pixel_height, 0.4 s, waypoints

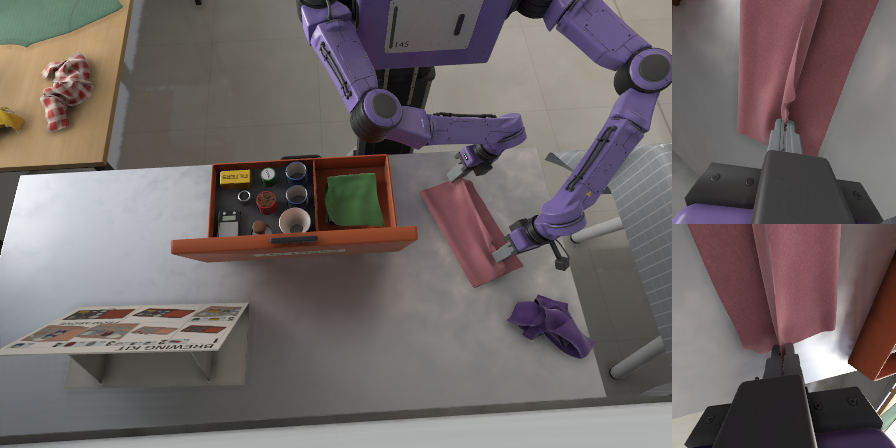R 316 1086 617, -38 92 -5, -85 -37 -36, 6. L 407 1085 385, -37 92 -11, 85 39 36, 3. Base. Camera 1111, -1 92 40, 100 1 0

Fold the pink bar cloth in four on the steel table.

R454175025500500499514 L500255026500500500512 B500500500
